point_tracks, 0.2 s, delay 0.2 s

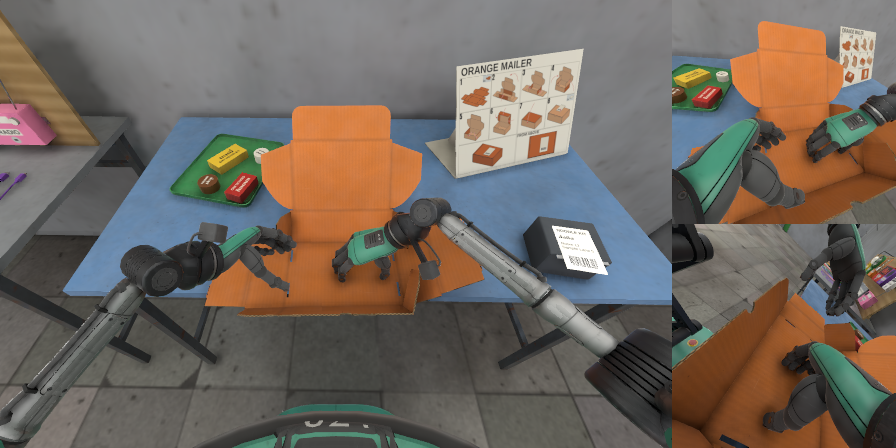R 59 115 629, -1 63 77, -100 1 -2, 76, tips 16 0 124, 21 91 126, 4 91 125, -12 92 122, -28 94 108. L -95 75 535, 70 50 52, 0 72 -70, 79, tips 15 0 124, 21 -94 126, 4 -94 125, -12 -94 122, -27 -92 108. Base. Head 0 48. Camera 576, 0 -63 -77
0: (366.5, 243.4, 0.536)
1: (382.7, 274.2, 0.630)
2: (339.8, 274.7, 0.628)
3: (0.016, 0.000, 0.124)
4: (0.021, 0.091, 0.126)
5: (0.004, 0.091, 0.125)
6: (-0.012, 0.092, 0.122)
7: (-0.028, 0.094, 0.108)
10: (228.7, 231.9, 0.473)
11: (281.7, 285.1, 0.500)
12: (288.0, 242.6, 0.569)
13: (0.015, 0.000, 0.124)
14: (0.021, -0.094, 0.126)
15: (0.004, -0.094, 0.125)
16: (-0.012, -0.094, 0.122)
17: (-0.027, -0.092, 0.108)
base: (0.000, 0.000, 0.000)
head: (-0.001, 0.836)

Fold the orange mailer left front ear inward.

0: (368.4, 246.9, 0.545)
1: (382.5, 277.3, 0.639)
2: (341.8, 277.5, 0.635)
3: (0.015, 0.004, 0.124)
4: (0.021, 0.090, 0.126)
5: (0.004, 0.091, 0.126)
10: (208.1, 268.8, 0.456)
11: (262.6, 322.5, 0.488)
12: (280.1, 267.5, 0.539)
13: (0.015, 0.002, 0.124)
14: (0.021, -0.096, 0.126)
15: (0.004, -0.096, 0.125)
16: (-0.012, -0.096, 0.122)
17: (-0.028, -0.097, 0.106)
head: (-0.001, 0.834)
